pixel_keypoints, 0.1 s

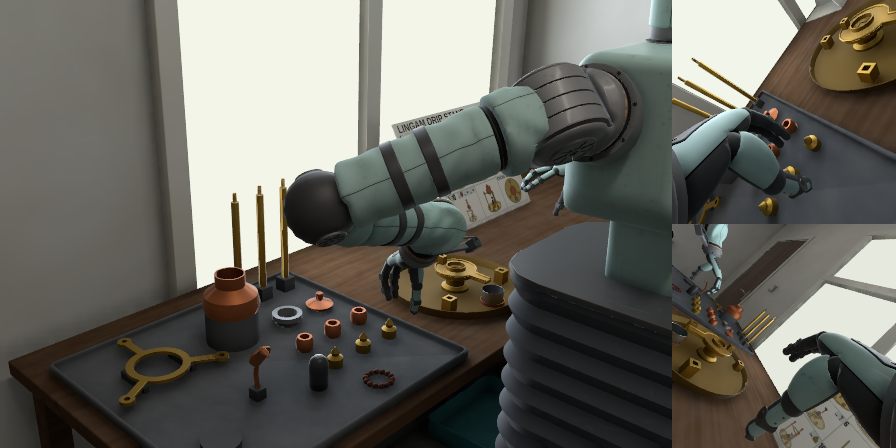R 448 -54 1665, -62 77 17, -76 -54 -36, 81, tips 13 -10 103, 20 89 104, 5 90 105. L 114 131 1312, 0 93 36, 52 31 -80, 50, tips 13 -8 105, 20 -71 106, 5 -70 106. Base. Camera 698, 0 -93 -36

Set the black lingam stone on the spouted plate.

R740398500718481500688443500t500500500 L554532466568645466538620467t500500500i500500500m500500500 B500500500
